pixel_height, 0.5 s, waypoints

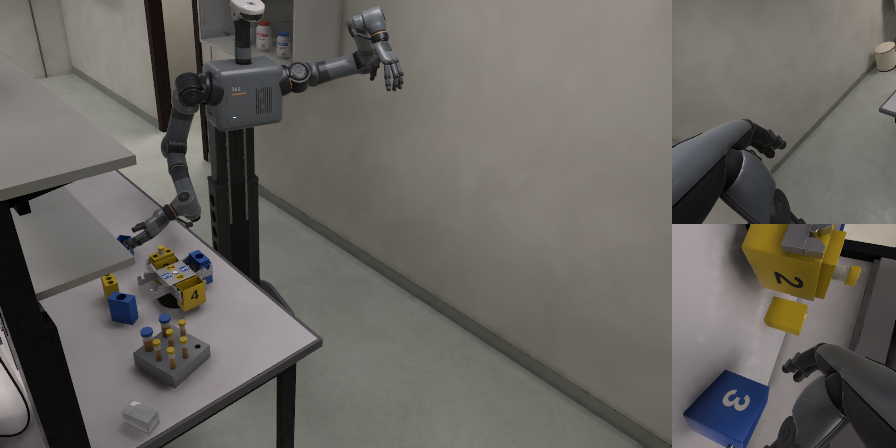R -666 1121 1653, -89 44 10, -11 1 -99, 96, tips 17 -12 122, 29 106 123, 6 107 125, -13 41 67. L 199 580 1907, 0 100 0, -52 0 85, 96, tips 17 13 122, 29 -106 123, 6 -107 125, -18 -107 121. Base. Camera 1238, 3 53 85, 100 -6 0

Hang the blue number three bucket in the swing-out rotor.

R133234120499512491483t500511502i499486501m500488500r500500500 L381081658 B500500500
